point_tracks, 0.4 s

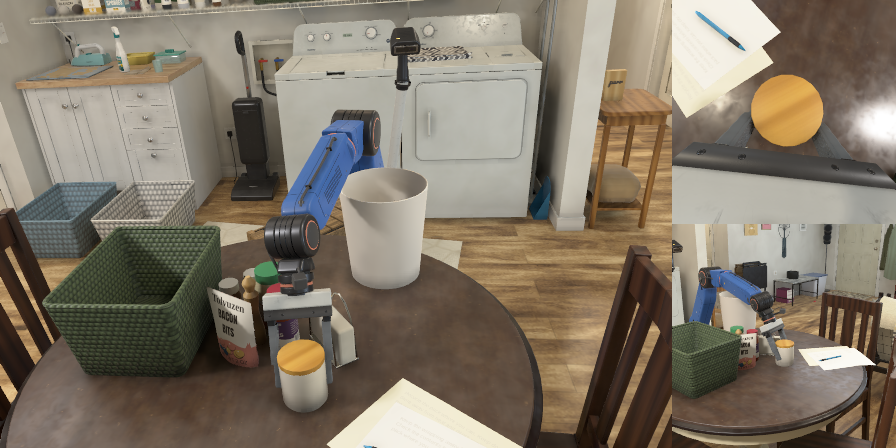R -62 296 1050, 8 100 -1, -100 8 0, 85. Camera 1542, -7 -89 -46
0: (298.0, 314.8, 1.051)
1: (330.1, 374.7, 1.050)
2: (275.8, 379.1, 1.050)

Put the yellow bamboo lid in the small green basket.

0: (295.2, 292.3, 1.033)
1: (325.4, 353.3, 1.034)
2: (275.3, 357.9, 1.030)
